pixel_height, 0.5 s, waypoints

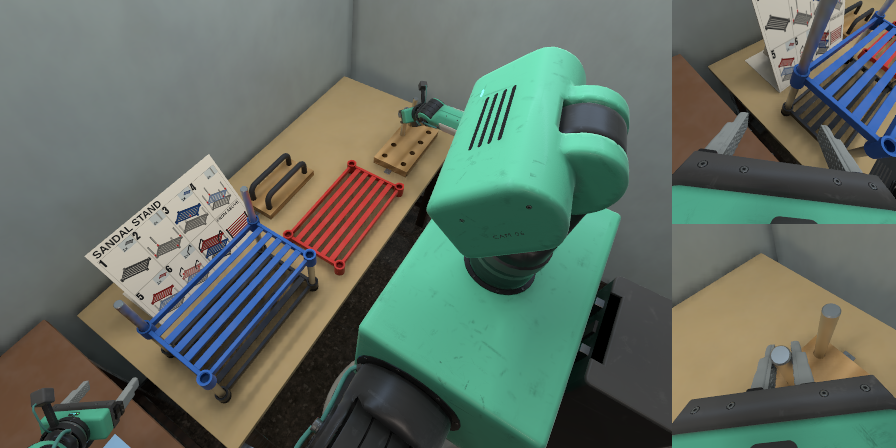R 257 951 1184, -28 61 74, 94 0 35, 19. L -468 841 185, -4 65 76, 100 -1 6, 90. Base. Camera 1074, 0 82 58, 100 0 0

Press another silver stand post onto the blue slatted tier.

R401105182500494500483 L108386233 B500500500
